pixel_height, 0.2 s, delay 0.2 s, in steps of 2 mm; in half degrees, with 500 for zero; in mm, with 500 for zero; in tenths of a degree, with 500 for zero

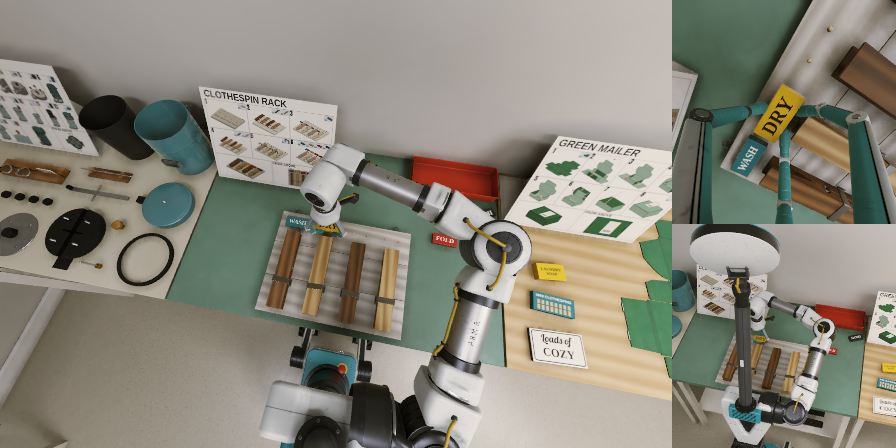R -27 761 276, 1 100 3, -17 3 -99, 39, tips 0 -31 200, 19 13 198, -19 12 199. Base. Camera 1635, 0 93 36, 100 0 0

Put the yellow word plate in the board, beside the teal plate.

R327228435500501501484t500514497i500490499m499491499 B500500500
